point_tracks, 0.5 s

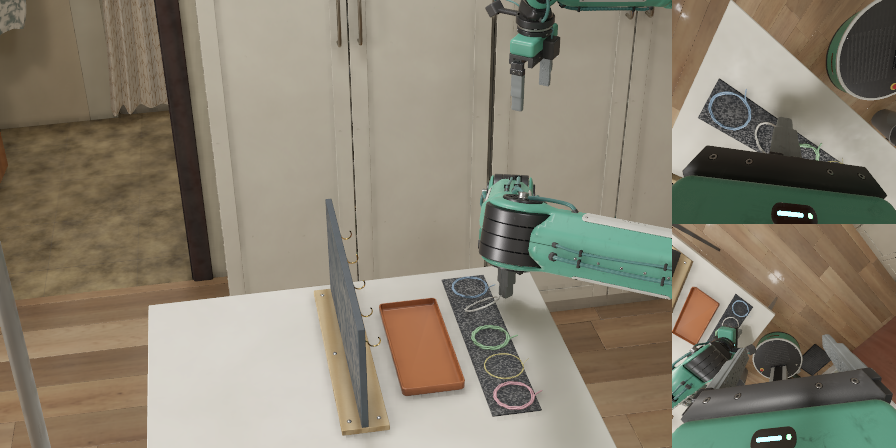R 366 -248 2095, 5 84 53, 54 -47 70, 110. L 317 123 2090, 4 84 54, 58 42 -70, 0. Camera 2133, -4 -84 -54
0: (533.6, 30.3, 2.030)
1: (515.5, 104.2, 2.049)
2: (544.8, 77.2, 2.140)
10: (507.6, 235.1, 2.026)
11: (508.7, 291.4, 2.083)
12: (501.3, 286.5, 2.097)

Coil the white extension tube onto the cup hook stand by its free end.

0: (533.8, 30.3, 2.030)
1: (515.6, 104.1, 2.049)
2: (544.9, 77.1, 2.140)
10: (500.1, 219.3, 1.992)
11: (501.5, 277.0, 2.050)
12: (493.9, 272.0, 2.064)
